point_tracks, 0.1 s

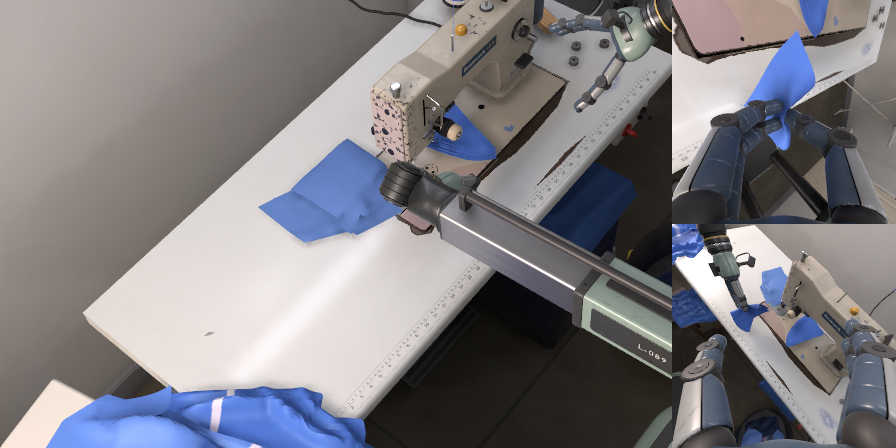R 396 -267 1729, -71 36 60, -17 -92 35, 126, tips 0 -75 146, 12 74 147, -12 74 147. L 237 -40 1861, 53 10 84, 59 -76 -29, 0, tips 0 8 144, 12 -9 145, -12 -9 145. Camera 1613, -11 -58 -81
0: (633.4, 30.3, 1.656)
1: (581.3, 102.3, 1.703)
2: (559.6, 27.0, 1.755)
3: (0.000, -0.075, 0.146)
4: (0.012, 0.074, 0.147)
5: (-0.012, 0.074, 0.147)
10: (436.2, 192.8, 1.760)
11: (469.6, 196.7, 1.858)
12: (462.7, 205.2, 1.864)
13: (0.000, 0.008, 0.144)
14: (0.012, -0.009, 0.145)
15: (-0.012, -0.009, 0.145)

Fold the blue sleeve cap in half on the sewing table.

0: (633.5, 30.3, 1.656)
1: (581.3, 102.4, 1.703)
2: (559.6, 27.1, 1.754)
10: (436.0, 192.6, 1.769)
11: (473.7, 185.2, 1.860)
12: (468.1, 194.2, 1.868)
13: (0.000, 0.004, 0.142)
14: (0.012, -0.006, 0.144)
15: (-0.012, -0.005, 0.144)
